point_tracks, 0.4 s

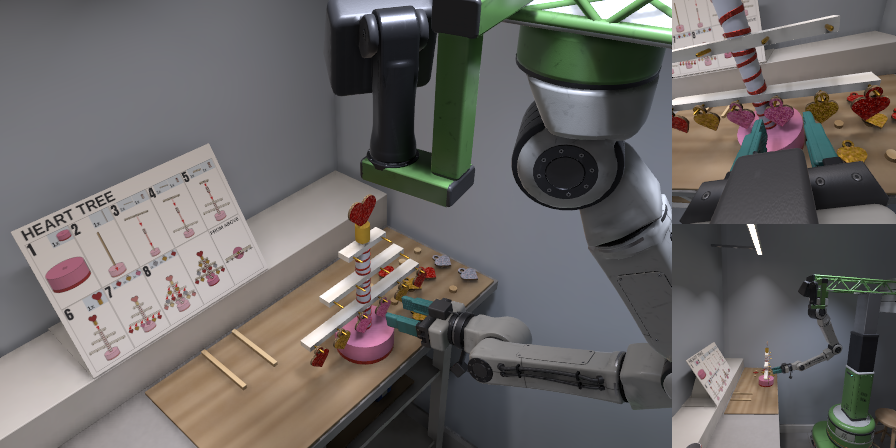R 129 176 1222, -77 -16 61, 60 -48 63, 49. Base. Camera 962, -4 -81 -58
0: (453.0, 326.5, 1.148)
1: (390.2, 320.9, 1.200)
2: (408.6, 301.1, 1.243)
base: (0.000, 0.000, 0.000)

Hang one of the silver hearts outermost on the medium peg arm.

0: (472.0, 299.5, 1.168)
1: (414.9, 308.4, 1.238)
2: (433.2, 289.9, 1.280)
